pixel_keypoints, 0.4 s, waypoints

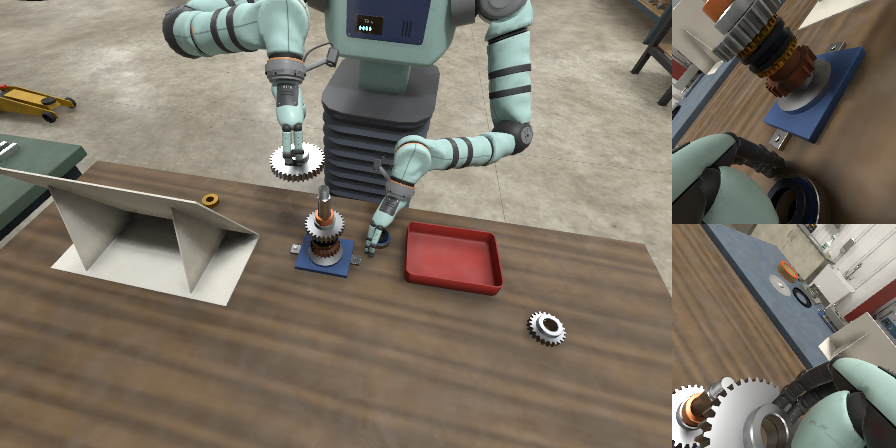R -70 -128 584, -1 66 75, -1 75 -66, 35, tips 13 14 105, 19 63 105, 3 62 105. L 102 30 785, -1 66 76, 50 -65 57, 81, tips 13 10 103, 18 -89 104, 4 -90 105. Base. Camera 625, 1 -65 -76

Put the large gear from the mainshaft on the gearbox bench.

R418286584430369562427388583t504536487i499475492m501487496 L551449463553485469535528467t500500500i500501500m500500500 B500500500
